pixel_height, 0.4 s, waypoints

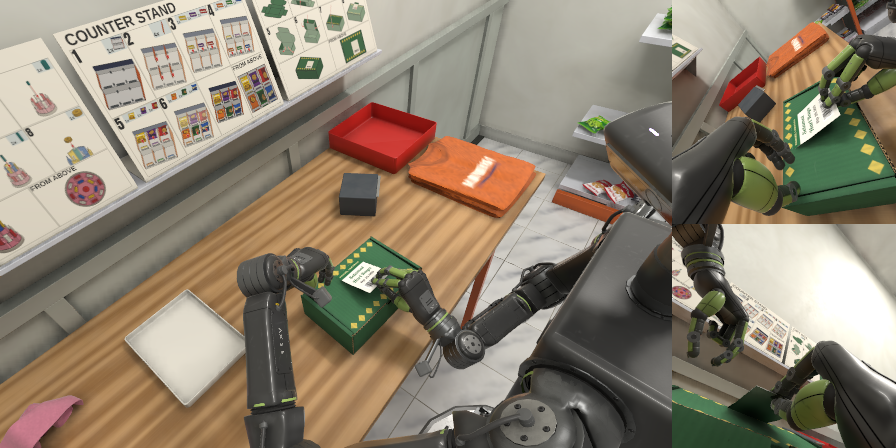R 53 697 530, -71 27 65, -12 -95 27, 0, tips 14 39 124, 23 48 125, 6 50 125, -10 42 56, -22 42 51. L -75 677 506, 7 99 13, -48 15 -87, 20, tips 15 -29 125, 23 -64 125, 6 -64 125, -10 -41 66, -21 -39 60. Base. Camera 816, -4 70 72, 100 6 0

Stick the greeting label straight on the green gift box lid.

R378284103500500500501t503518493i499495498m500493496r500500500l501500500 L319285139500501499501t500500500i500501500m500500500r500500499l500500500 B500500500
